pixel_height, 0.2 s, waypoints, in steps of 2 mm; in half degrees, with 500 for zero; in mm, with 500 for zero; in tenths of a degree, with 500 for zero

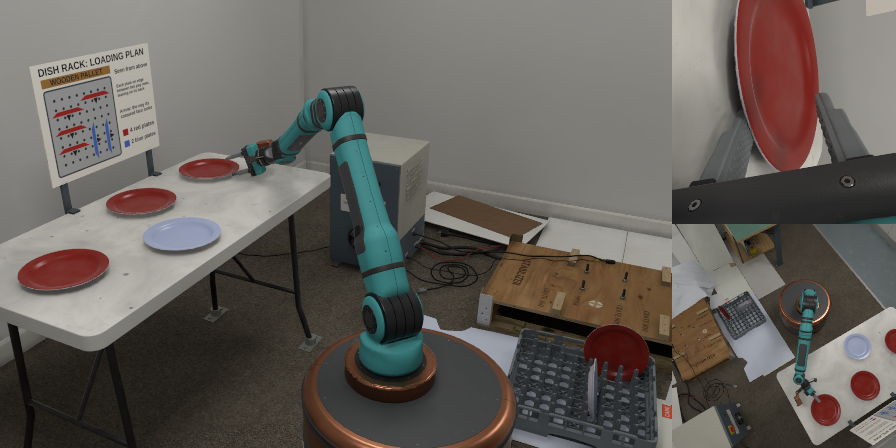R -389 795 2253, -90 34 26, -33 -94 10, 52. Base. Camera 1574, 0 42 91, 100 0 0

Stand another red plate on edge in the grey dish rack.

R231165390501500500460 B500500500
